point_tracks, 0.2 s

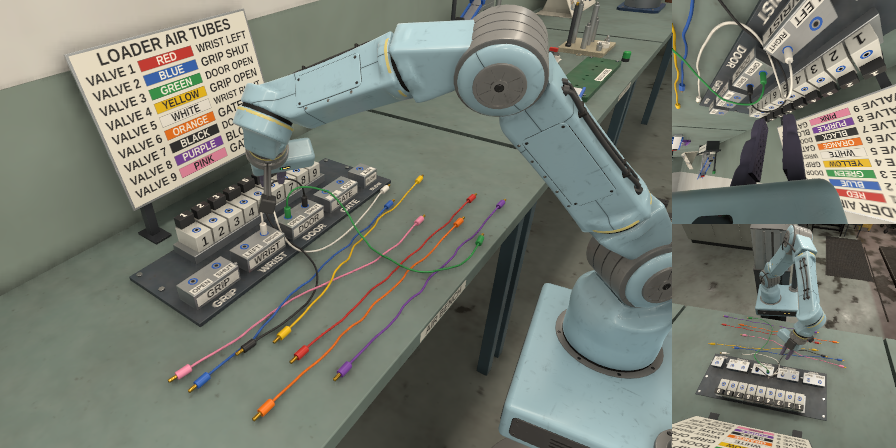R -124 -80 896, -13 41 90, -95 20 -22, 19. Base. Camera 1472, -3 -82 -57
0: (266.3, 141.6, 0.787)
1: (276.8, 176.8, 0.900)
2: (255.6, 180.7, 0.891)
base: (0.000, 0.000, 0.000)

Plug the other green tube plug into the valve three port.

0: (286.4, 129.7, 0.789)
1: (291.5, 171.9, 0.897)
2: (270.8, 177.2, 0.884)
